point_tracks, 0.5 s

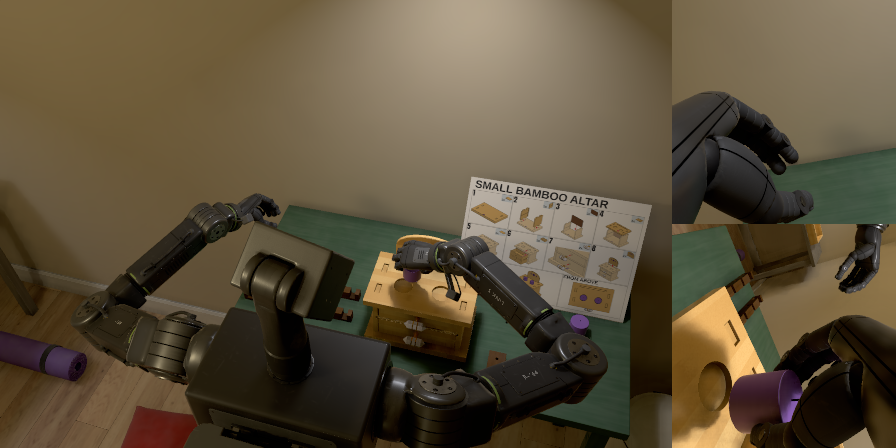R 174 101 1471, 6 26 96, -97 -21 11, 36, tips 13 15 104, 18 63 105, 3 63 105, -11 58 102, -23 60 92. L -148 -14 1557, 65 43 63, -8 86 -51, 22, tips 13 -22 105, 18 -56 106, 4 -56 106, -11 -57 102, -23 -59 92. Base. Camera 1342, -6 -71 -70
0: (415.1, 256.3, 1.355)
1: (423.8, 270.1, 1.467)
2: (399.6, 264.7, 1.474)
3: (0.013, 0.015, 0.104)
4: (0.018, 0.063, 0.105)
5: (0.003, 0.063, 0.105)
6: (-0.011, 0.058, 0.102)
7: (-0.023, 0.060, 0.092)
10: (236.1, 194.4, 1.481)
11: (272.2, 224.7, 1.546)
12: (274.3, 209.7, 1.567)
13: (0.013, -0.022, 0.105)
14: (0.018, -0.056, 0.106)
15: (0.004, -0.056, 0.106)
16: (-0.011, -0.057, 0.102)
17: (-0.023, -0.059, 0.092)
base: (0.000, 0.000, 0.000)

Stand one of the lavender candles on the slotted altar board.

0: (405.7, 264.7, 1.380)
1: (411.4, 276.3, 1.494)
2: (394.0, 272.4, 1.498)
3: (0.014, 0.040, 0.097)
4: (0.017, 0.049, 0.102)
5: (0.003, 0.055, 0.103)
6: (-0.010, 0.056, 0.102)
7: (-0.023, 0.059, 0.092)
16: (-0.011, -0.056, 0.102)
